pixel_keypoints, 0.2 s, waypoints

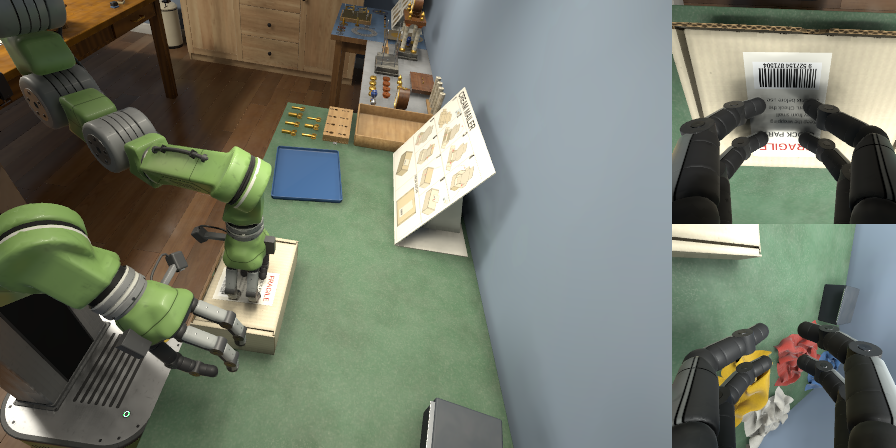R -158 182 506, 58 62 52, 81 -36 -46, 26, tips 18 -21 146, 18 21 147, -18 21 147, -18 -21 147. L -166 114 697, -11 71 70, 10 -69 72, 34, tips 19 25 147, 18 -25 146, -18 -23 146, -18 23 146. Base. Camera 1495, 12 -70 -70

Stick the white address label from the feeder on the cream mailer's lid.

R316629501t500501500i500500500m500500500r500500500 L420528508427571509419608504t500500500i500500500m500498501r500503502 B500500500
